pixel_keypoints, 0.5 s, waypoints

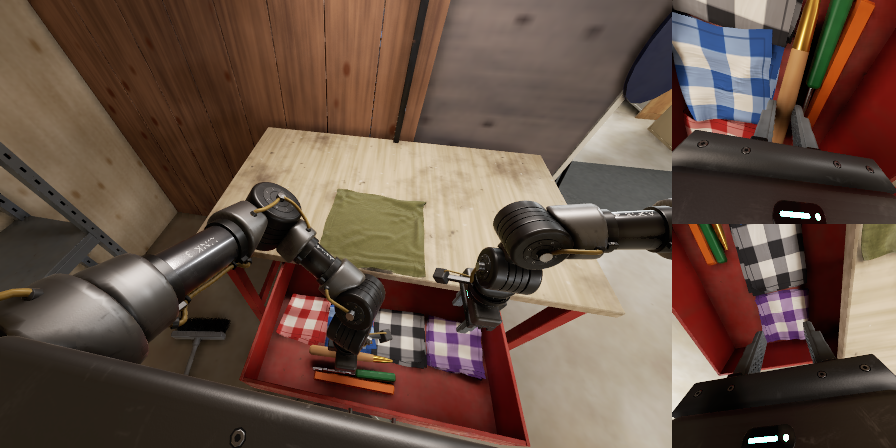R 288 211 589, 0 64 77, 15 -76 63, 52. L 27 343 672, 0 63 77, -13 77 -63, 22. Base. Camera 1457, 0 -64 -77

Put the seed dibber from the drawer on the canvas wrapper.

R647609487 L513658467510686482511673461 B500500500
